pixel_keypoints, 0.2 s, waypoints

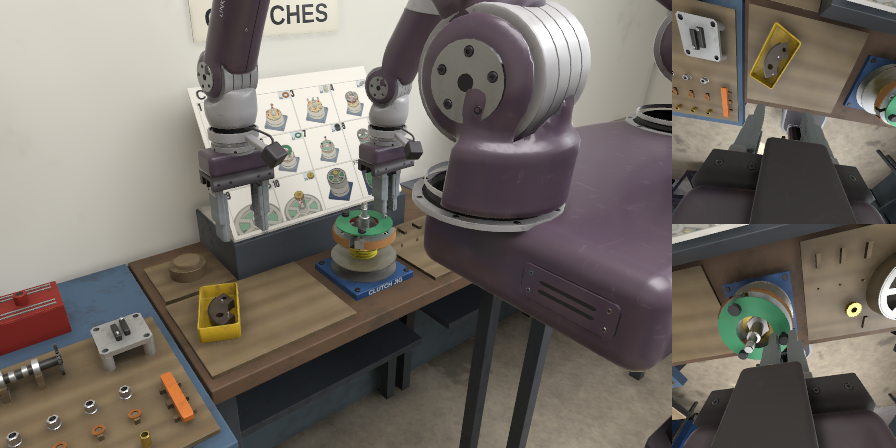R 94 -38 949, 2 90 44, 82 -27 51, 14. L -142 3 755, 1 90 44, 82 -26 52, 52. Base. Camera 532, -1 -90 -44

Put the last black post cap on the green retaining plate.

R551381499545473503553470495 L399388500 B500500500
